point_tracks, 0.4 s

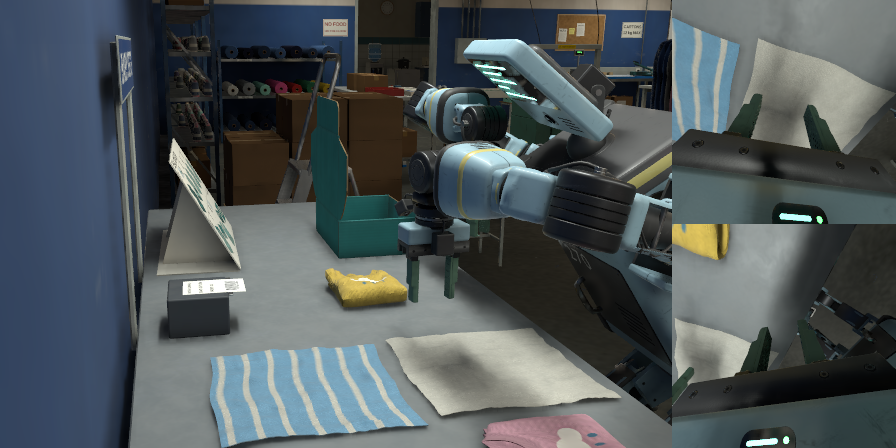R 285 8 1436, 0 97 24, 66 -18 73, 36. L 162 116 1218, -1 97 24, 95 -7 30, 56. Base. Camera 515, 0 -97 -24
0: (480.5, 167.9, 1.407)
1: (470.2, 229.7, 1.416)
2: (484.6, 224.6, 1.456)
10: (433.2, 222.8, 1.189)
11: (450.6, 289.3, 1.229)
12: (409.9, 293.6, 1.206)
base: (0.000, 0.000, 0.000)

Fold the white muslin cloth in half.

0: (480.7, 167.7, 1.407)
1: (470.4, 229.6, 1.415)
2: (484.7, 224.5, 1.456)
10: (433.4, 222.7, 1.189)
11: (450.8, 289.2, 1.229)
12: (410.1, 293.5, 1.206)
base: (-0.018, 0.066, 0.031)
